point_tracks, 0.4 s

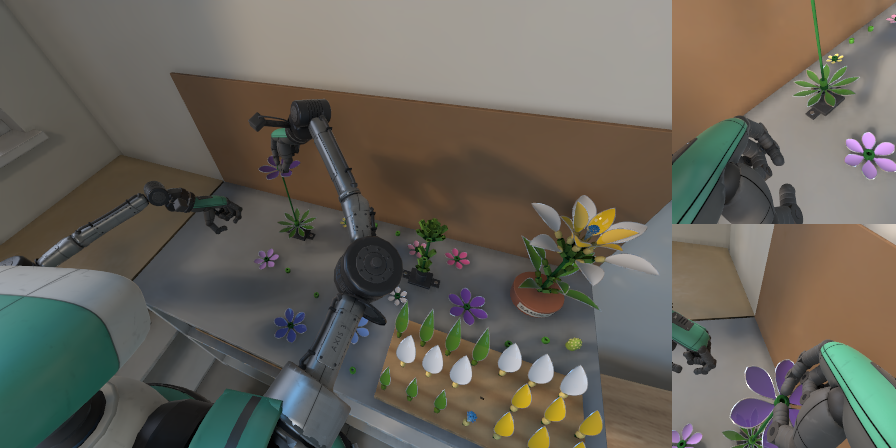R -145 -145 778, -19 73 66, -43 -67 61, 3, tips 18 33 107, 19 58 109, 6 45 63, -10 43 57, -22 41 51. L -318 9 916, 32 76 57, -68 60 -42, 11, tips 17 -28 106, 18 -65 108, 6 -44 74, -10 -40 66, -22 -39 60. Base. Camera 761, -10 -64 -76
0: (282.4, 123.2, 0.699)
1: (280.4, 169.6, 0.771)
2: (277.5, 164.6, 0.785)
3: (0.018, 0.033, 0.107)
4: (0.019, 0.058, 0.109)
5: (0.006, 0.045, 0.063)
6: (-0.010, 0.043, 0.057)
7: (-0.022, 0.041, 0.051)
10: (208.6, 194.1, 0.848)
11: (226.4, 229.2, 0.909)
12: (234.9, 223.0, 0.922)
13: (0.017, -0.028, 0.106)
14: (0.018, -0.065, 0.108)
15: (0.006, -0.044, 0.074)
16: (-0.010, -0.040, 0.066)
17: (-0.022, -0.039, 0.060)
base: (0.000, 0.000, 0.000)

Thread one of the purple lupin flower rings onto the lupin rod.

0: (282.5, 123.9, 0.699)
1: (280.4, 169.7, 0.773)
2: (278.0, 165.3, 0.785)
3: (0.018, 0.036, 0.105)
4: (0.020, 0.053, 0.106)
5: (0.006, 0.045, 0.064)
7: (-0.022, 0.042, 0.052)
10: (208.6, 194.3, 0.847)
11: (226.5, 229.5, 0.909)
12: (235.0, 223.3, 0.922)
13: (0.018, -0.028, 0.106)
17: (-0.021, -0.039, 0.060)
